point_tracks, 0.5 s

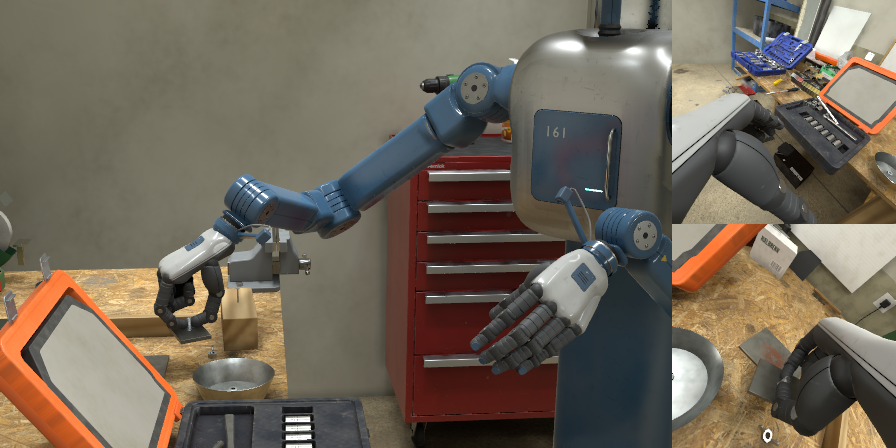R -286 202 1741, -5 97 23, -94 3 -35, 0, tips 24 54 154, 27 77 157, 9 64 89, -14 61 79, -31 59 72. L 252 168 1456, -72 58 38, 30 -23 93, 136, tips 21 15 175, 30 -148 177, 6 -149 178, -18 -150 173, -40 -147 146. Camera 698, 0 -97 -24
0: (187.8, 268.1, 1.713)
1: (191.9, 327.3, 1.745)
2: (181.6, 328.1, 1.738)
3: (0.024, 0.054, 0.154)
4: (0.027, 0.077, 0.157)
5: (0.009, 0.064, 0.089)
6: (-0.014, 0.061, 0.079)
7: (-0.031, 0.059, 0.072)
10: (551.2, 285.9, 1.411)
11: (497.5, 311.9, 1.529)
12: (483.8, 344.2, 1.384)
13: (0.021, 0.015, 0.175)
14: (0.030, -0.148, 0.177)
15: (0.006, -0.149, 0.178)
16: (-0.018, -0.150, 0.173)
17: (-0.040, -0.147, 0.146)

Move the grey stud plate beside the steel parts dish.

0: (192.1, 282.8, 1.697)
1: (195.9, 342.6, 1.728)
2: (185.5, 343.4, 1.720)
3: (0.025, 0.064, 0.149)
4: (0.028, 0.068, 0.151)
5: (0.009, 0.065, 0.089)
10: (551.4, 285.9, 1.411)
11: (497.5, 311.8, 1.529)
12: (483.8, 344.0, 1.384)
